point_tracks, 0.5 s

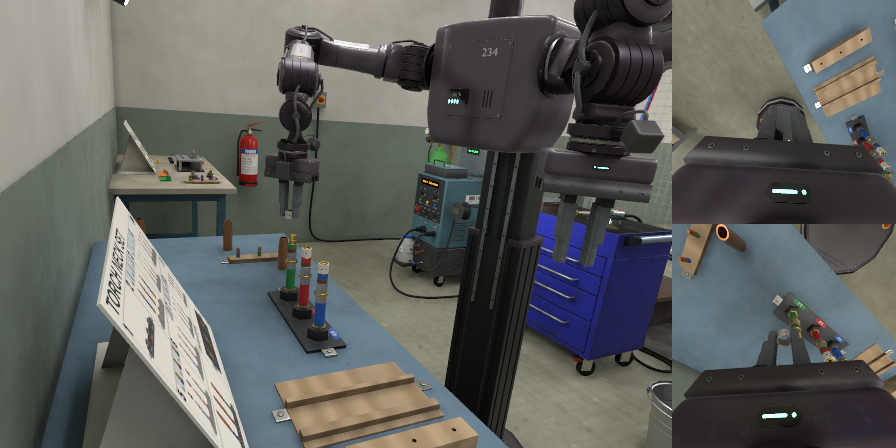R -103 -28 992, -8 96 26, 92 17 -35, 19. L 287 36 537, -8 96 25, -97 -13 19, 20. Base. Camera 434, 8 -96 -25
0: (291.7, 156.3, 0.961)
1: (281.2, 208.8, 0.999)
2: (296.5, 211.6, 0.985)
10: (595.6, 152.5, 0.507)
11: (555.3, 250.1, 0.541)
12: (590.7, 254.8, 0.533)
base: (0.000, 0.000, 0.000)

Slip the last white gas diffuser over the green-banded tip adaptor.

0: (296.0, 162.8, 0.936)
1: (288.5, 217.3, 0.969)
2: (297.1, 218.6, 0.964)
10: (595.7, 152.5, 0.507)
11: (555.4, 250.0, 0.541)
12: (590.7, 254.7, 0.534)
